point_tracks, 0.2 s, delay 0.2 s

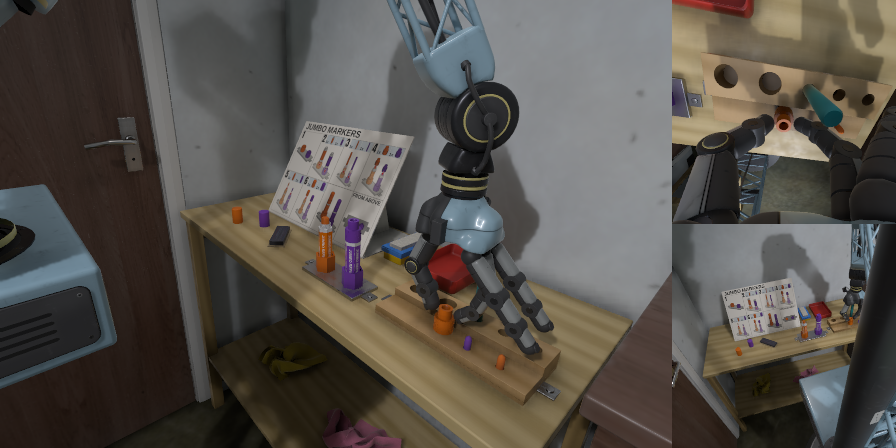R 170 122 562, -1 93 36, 72 26 -64, 26, tips 0 -25 176, 30 125 157, 0 24 178, -30 125 157. Camera 1179, 1 -93 -36
0: (456.4, 230.1, 0.519)
1: (432.8, 296.7, 0.577)
2: (460.3, 308.6, 0.548)
3: (0.000, -0.025, 0.176)
4: (0.030, 0.125, 0.157)
5: (0.000, 0.024, 0.178)
6: (-0.030, 0.125, 0.157)

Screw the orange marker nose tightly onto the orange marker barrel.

0: (456.4, 230.1, 0.519)
1: (439.4, 299.6, 0.570)
2: (453.2, 305.5, 0.555)
3: (0.000, -0.017, 0.176)
4: (0.030, 0.124, 0.158)
5: (0.000, 0.017, 0.178)
6: (-0.030, 0.124, 0.158)
